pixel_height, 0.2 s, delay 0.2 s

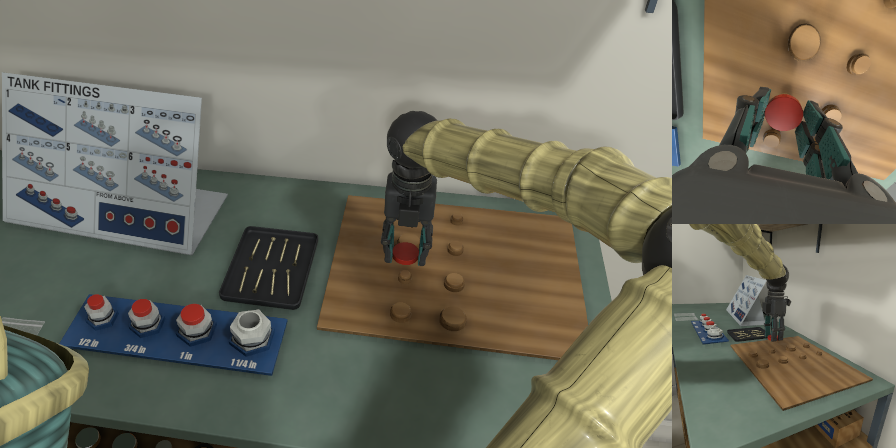R 115 782 798, 0 100 1, 99 0 -15, 45. Base. Camera 869, -1 67 74, 100 1 0

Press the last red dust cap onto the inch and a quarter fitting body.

R351264092500500501490 B500500500
